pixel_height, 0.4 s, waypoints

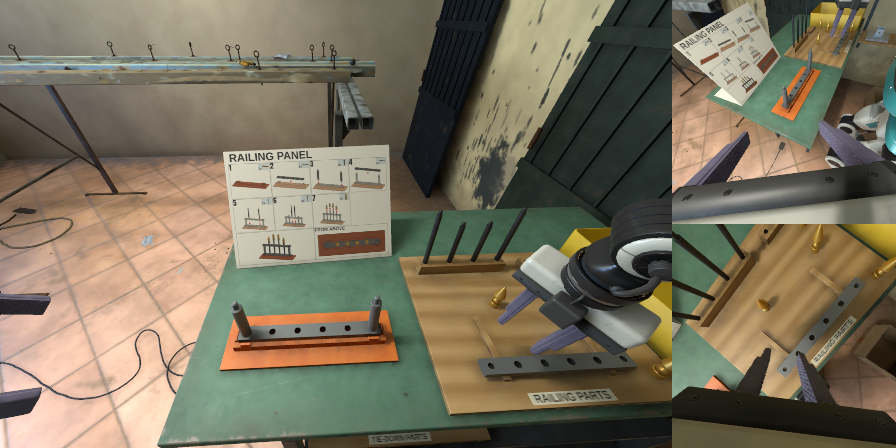R 316 417 230, 5 98 19, 56 13 -82, 48. L -353 296 144, 56 71 43, 61 0 -79, 128. Base. Camera 527, 0 63 78, 100 0 0

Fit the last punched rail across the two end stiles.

R558347079485548509500 L027346231 B500500500
